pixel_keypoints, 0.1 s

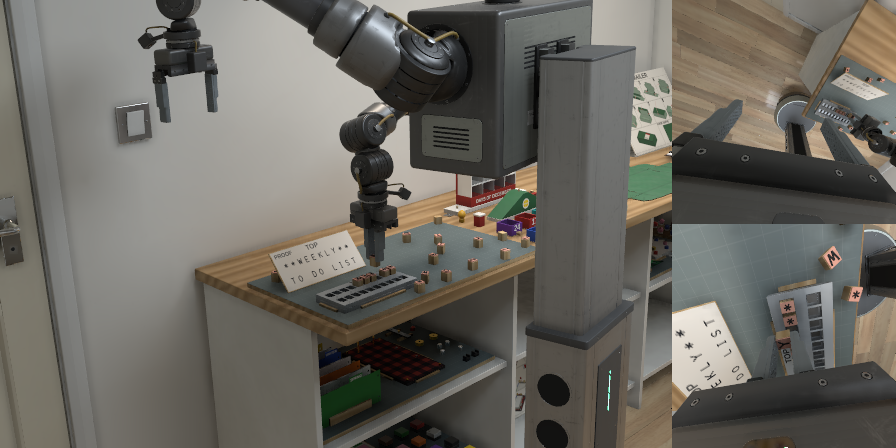R 90 71 2016, 4 96 29, 67 19 -72, 19. L -282 -218 1685, 4 95 29, 63 -26 74, 110. Base. Camera 750, -4 -95 -30

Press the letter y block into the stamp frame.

R517481475515555475524559477 L348236500 B500500500
